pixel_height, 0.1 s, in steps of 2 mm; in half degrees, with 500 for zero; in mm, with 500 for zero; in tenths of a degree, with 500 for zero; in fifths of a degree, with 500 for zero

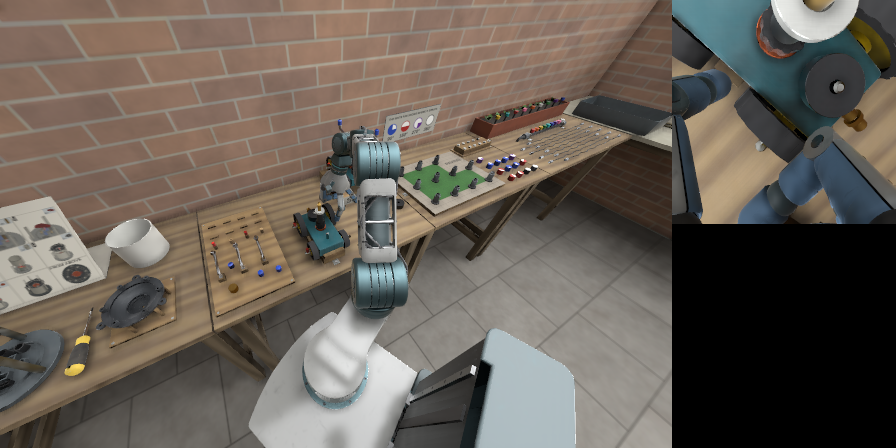R -28 605 671, -23 97 -11, -45 0 89, 118, tips 0 -69 158, -23 0 98, 0 68 157, -126 0 136. Base. Head -54 46. Camera 1557, 0 72 69, 100 0 0

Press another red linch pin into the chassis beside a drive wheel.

R328202486500500500499t500499500i500500500m500500500r500500499 B500500500
